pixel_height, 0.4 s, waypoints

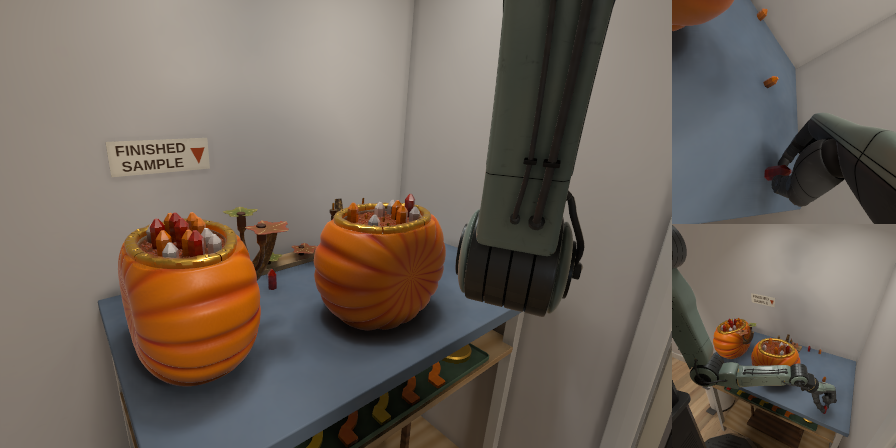R 409 379 792, 42 91 7, -17 0 99, 3, tips 19 40 148, 21 71 149, 8 52 83, -13 49 74. Base. Camera 414, 1 31 95, 100 -2 0

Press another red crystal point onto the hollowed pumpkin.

R508268049500500500497t502519494i503483494m500500494r500501496 B500500500
